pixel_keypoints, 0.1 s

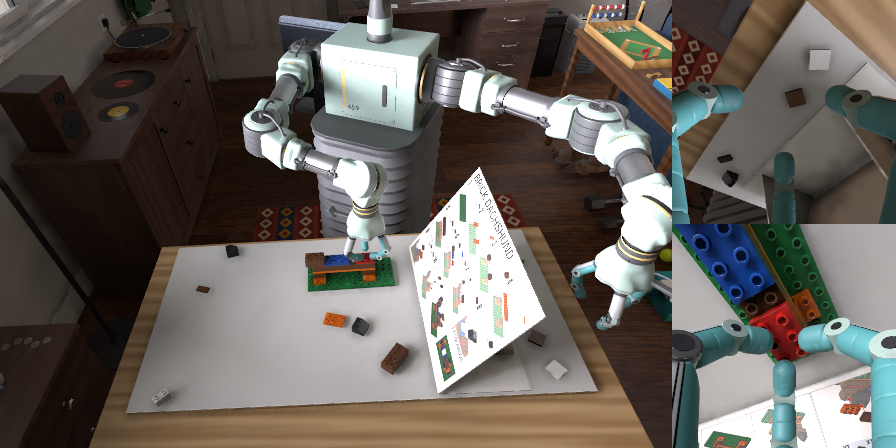R 76 77 1111, 5 73 69, 83 -41 37, 21, tips 0 -18 137, 17 10 138, -15 9 136. L 506 157 836, 5 73 68, -38 65 -66, 66, tips 0 41 143, 35 -20 143, -35 -20 143. Base. Camera 906, -5 -73 -68

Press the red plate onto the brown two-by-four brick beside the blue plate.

R532482483526539485537531483t500503497i497498497m503498497 L788558500764647500763595500t500500500i500500500m500500500 B500500500
